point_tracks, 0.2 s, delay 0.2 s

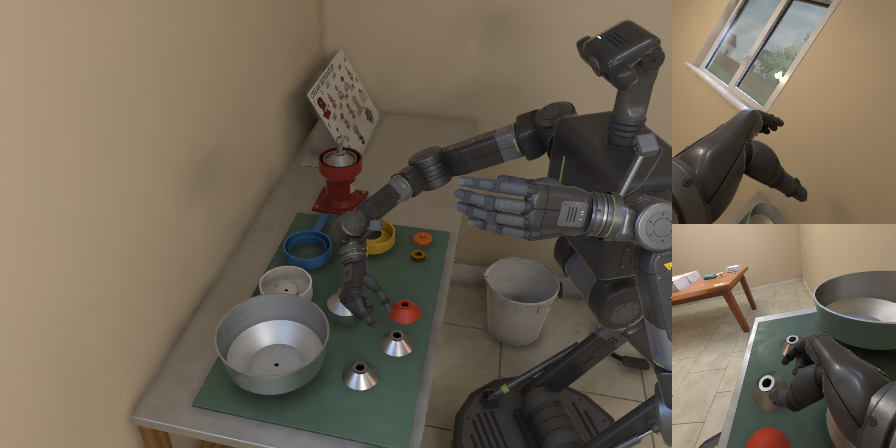R 102 209 1387, 63 78 6, -56 50 -66, 27, tips 15 18 125, 15 76 126, 6 44 74, -10 40 66, -21 39 59. L 211 -57 856, -76 -27 59, 64 -13 76, 96, tips 15 12 123, 21 -106 124, 4 -106 125, -13 -107 122, -28 -104 102. Base. Camera 1064, -3 -81 -59
0: (347.0, 274.2, 1.380)
1: (385.3, 308.8, 1.403)
2: (374.8, 321.3, 1.372)
3: (0.015, 0.018, 0.125)
4: (0.015, 0.076, 0.126)
5: (0.006, 0.044, 0.074)
6: (-0.010, 0.040, 0.066)
7: (-0.021, 0.039, 0.059)
10: (570.1, 204.5, 0.785)
11: (503.4, 179.5, 0.900)
12: (465.9, 185.8, 0.812)
13: (0.015, 0.012, 0.123)
14: (0.021, -0.106, 0.124)
15: (0.004, -0.106, 0.125)
16: (-0.013, -0.107, 0.122)
17: (-0.028, -0.104, 0.102)
base: (0.000, 0.000, 0.000)

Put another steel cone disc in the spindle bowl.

0: (349.4, 278.7, 1.384)
1: (387.6, 313.3, 1.406)
2: (377.1, 325.7, 1.375)
3: (0.015, 0.017, 0.125)
5: (0.006, 0.044, 0.073)
10: (569.8, 204.7, 0.785)
11: (503.3, 179.6, 0.900)
12: (465.6, 186.0, 0.812)
